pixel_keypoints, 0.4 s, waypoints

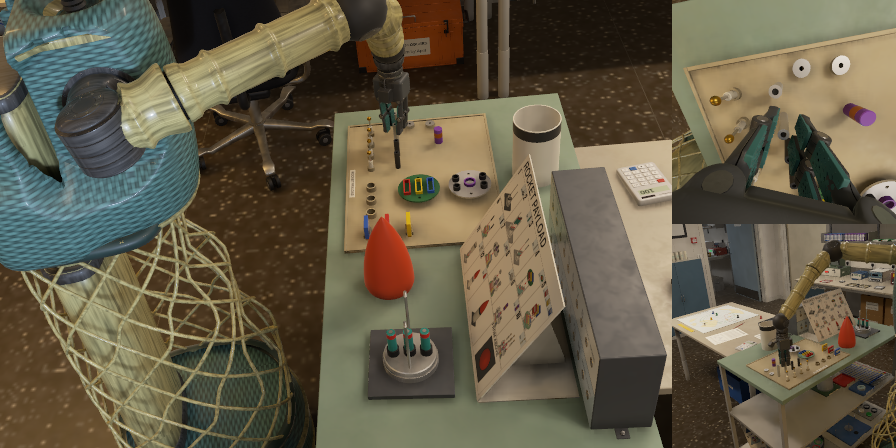R 156 -266 2171, 13 74 66, 88 23 -43, 24. Base. Camera 1349, -13 -73 -67

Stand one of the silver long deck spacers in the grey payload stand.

R554293502550349502565353502 B500500500
